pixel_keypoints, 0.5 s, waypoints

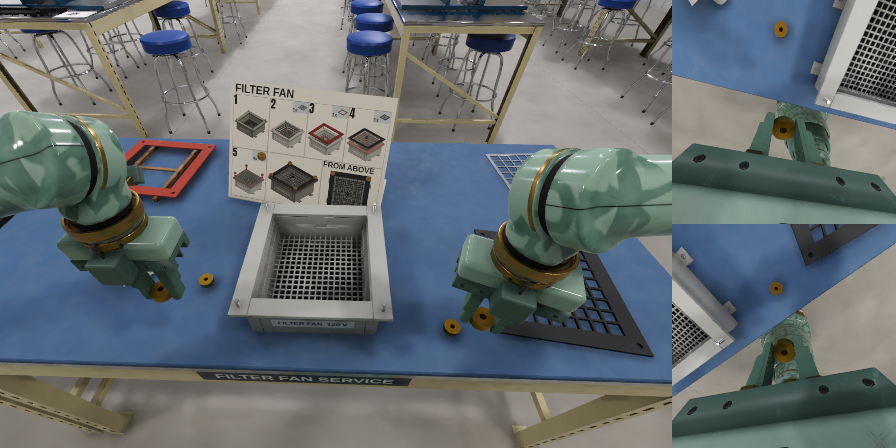R 192 123 388, 1 69 72, 91 29 -29, 27. L -239 90 409, 0 70 72, 100 1 0, 27. Base. Head 0 46. Camera 551, 0 -69 -72

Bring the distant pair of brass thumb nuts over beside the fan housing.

R686557499636634490653642510 L283507499336595499321595499 B504526500
